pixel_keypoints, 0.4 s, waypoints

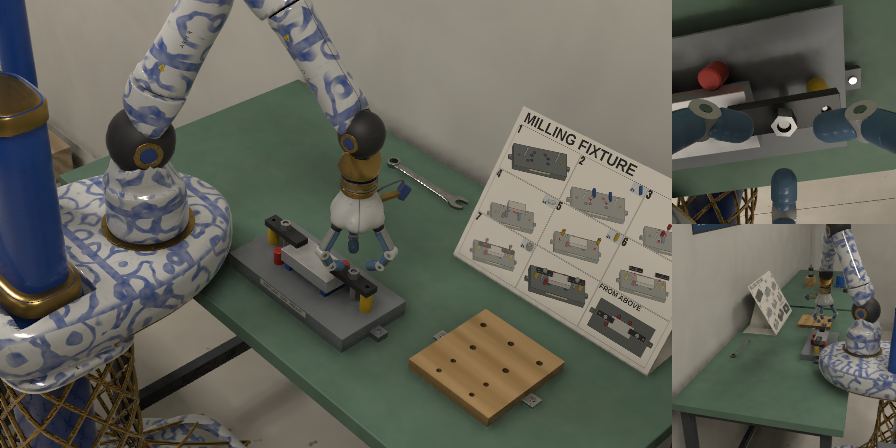R 31 64 1734, -3 80 60, 4 60 -80, 42, tips 0 -30 133, 25 14 134, -25 15 133. Base. Camera 1196, 4 -80 -60

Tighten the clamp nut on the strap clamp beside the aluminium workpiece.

R524404470518473478521522464t500487512i512507511m488507512
